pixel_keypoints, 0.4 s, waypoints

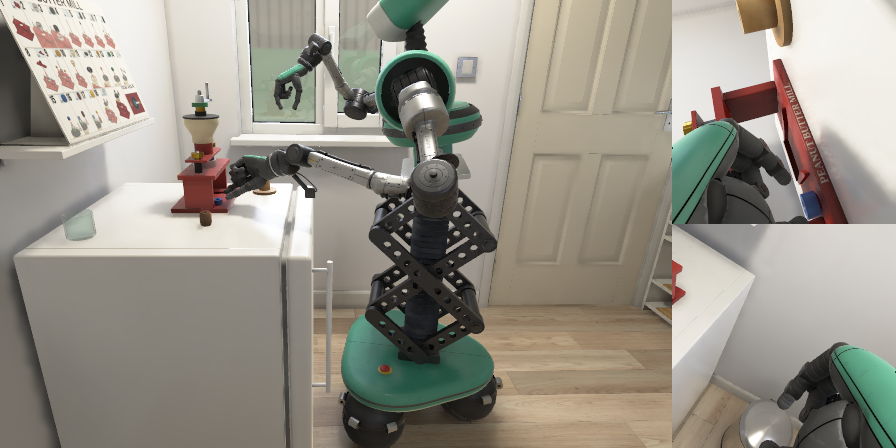R -159 -390 1474, -2 98 20, -100 -1 -4, 17, tips 15 24 124, 15 70 125, 7 43 74, -10 41 66, -21 39 60. L -271 -80 1144, -83 55 -9, 33 35 -88, 17, tips 15 -24 125, 15 -70 126, 6 -43 75, -10 -40 66, -21 -39 59. Base. Camera 1219, 2 -94 -35

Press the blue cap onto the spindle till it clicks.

R451265500455322500446322500t500500500i499500500m500500500r500500500l500500500 L425421499386462502385457496t500500500i500500500m500500500r500500500l500500500 B500500500
